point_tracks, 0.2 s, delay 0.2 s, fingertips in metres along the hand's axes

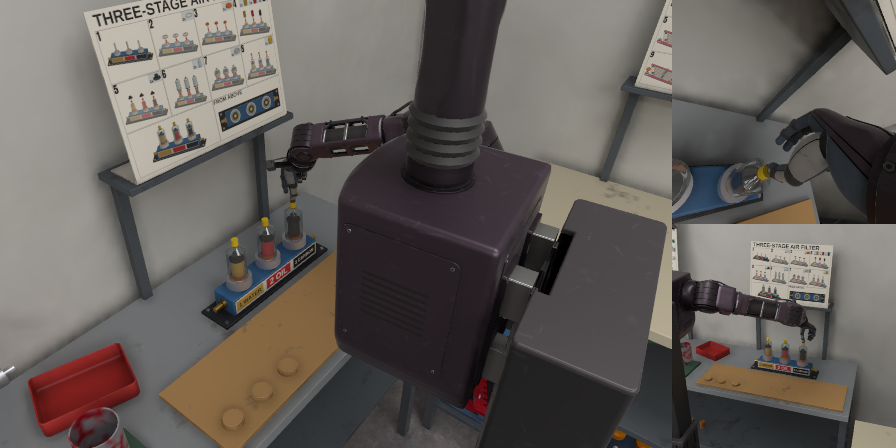R -108 -75 1248, -3 82 57, -32 -55 77, 25, tips 13 21 104, 20 59 106, 5 58 105, -8 34 56, -18 32 50. Base. Camera 852, 2 -82 -58
0: (288.6, 146.2, 1.179)
1: (292.3, 196.5, 1.230)
2: (287.6, 187.0, 1.265)
3 thumb: (0.013, 0.021, 0.104)
4 index: (0.020, 0.059, 0.106)
5 middle: (0.005, 0.058, 0.105)
6 ring: (-0.008, 0.034, 0.056)
7 little: (-0.018, 0.032, 0.050)
base: (0.000, 0.000, 0.000)

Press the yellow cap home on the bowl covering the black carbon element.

0: (289.0, 147.9, 1.182)
1: (293.2, 198.1, 1.233)
2: (288.3, 188.3, 1.269)
3 thumb: (0.012, 0.019, 0.105)
5 middle: (0.006, 0.058, 0.105)
6 ring: (-0.008, 0.033, 0.056)
7 little: (-0.018, 0.033, 0.049)
